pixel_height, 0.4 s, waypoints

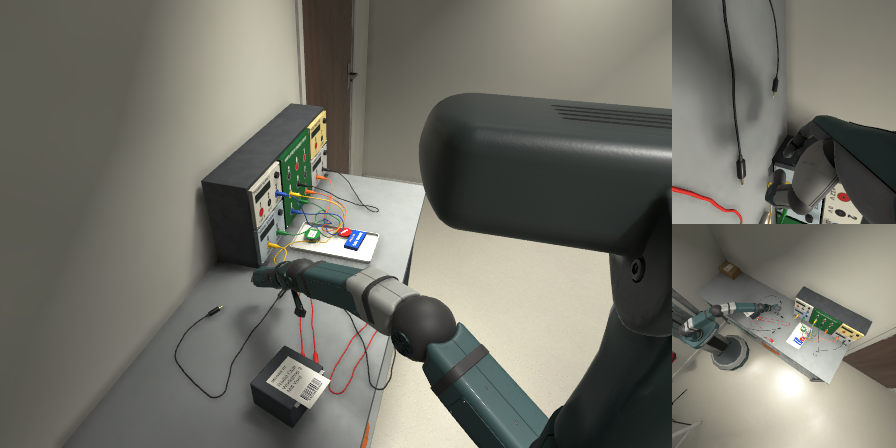R -165 782 830, 11 71 70, -99 1 14, 11, tips 17 28 106, 17 66 108, 7 43 74. Base. Camera 857, 0 58 81, 100 0 0

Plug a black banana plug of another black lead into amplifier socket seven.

R277283046504500500501t500500500i500501500m500501499
